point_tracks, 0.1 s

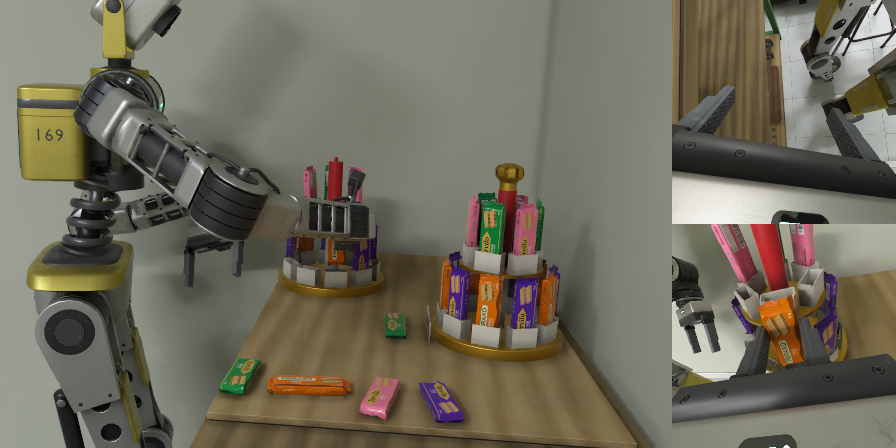R 4 8 1390, -9 5 99, 100 2 9, 36. L -265 111 1535, 4 89 -45, -91 22 36, 110. Base. Camera 1292, 4 -98 -20
0: (343.8, 224.1, 1.271)
1: (322.9, 226.9, 1.388)
2: (351.4, 227.4, 1.393)
10: (213.7, 224.9, 1.588)
11: (186.3, 280.6, 1.558)
12: (237.5, 269.1, 1.511)
base: (0.000, 0.000, 0.000)

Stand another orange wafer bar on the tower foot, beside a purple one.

0: (343.3, 231.8, 1.274)
1: (322.7, 234.4, 1.391)
2: (350.5, 235.0, 1.396)
